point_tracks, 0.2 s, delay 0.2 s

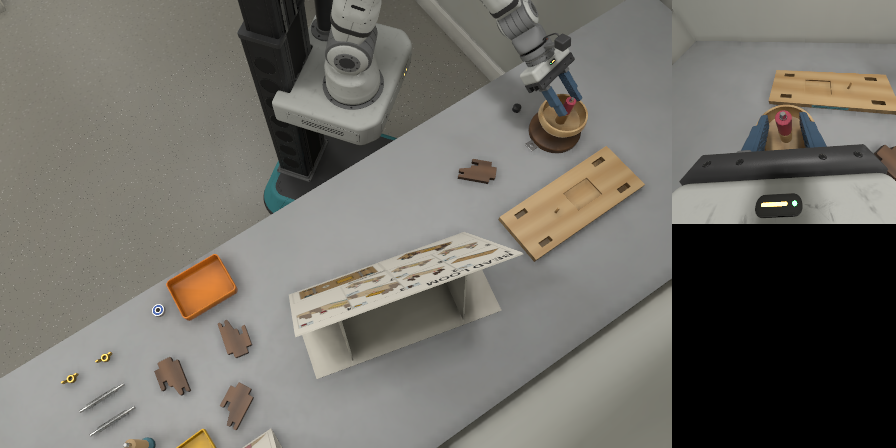R 519 -269 1268, 60 75 28, -71 66 -23, 44. Camera 2078, -6 -38 -93
0: (540.5, 57.8, 1.234)
1: (576.1, 93.7, 1.275)
2: (558.5, 111.2, 1.261)

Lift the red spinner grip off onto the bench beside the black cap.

0: (541.7, 60.3, 1.236)
1: (571.9, 101.5, 1.272)
2: (565.3, 108.0, 1.267)
